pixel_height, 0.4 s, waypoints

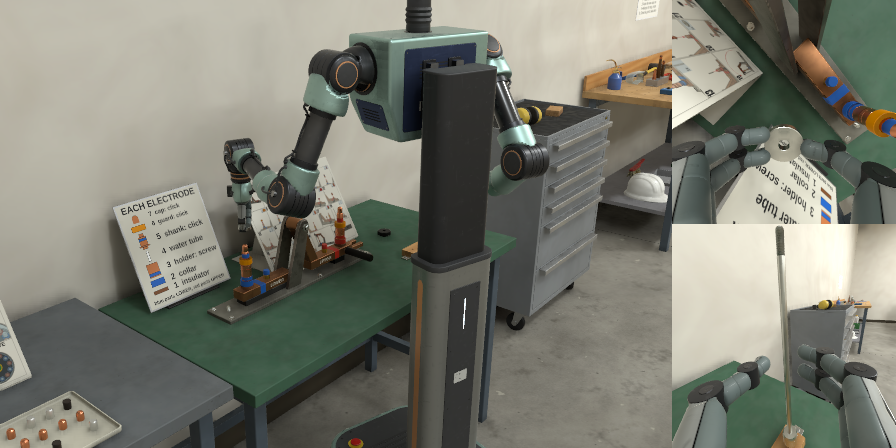R 371 703 2242, 11 4 99, 99 0 -11, 29, tips 0 -24 145, 12 23 146, -12 23 147. L -274 759 1933, 0 100 0, 5 0 -100, 28, tips 0 24 129, 12 -21 131, -12 -20 131. Base. Camera 940, 0 36 93, 100 1 0

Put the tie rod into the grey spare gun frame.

R449172235t500500500i500500500m500500500 L243228181500500500486t500484492i500514493m500513494 B500500500
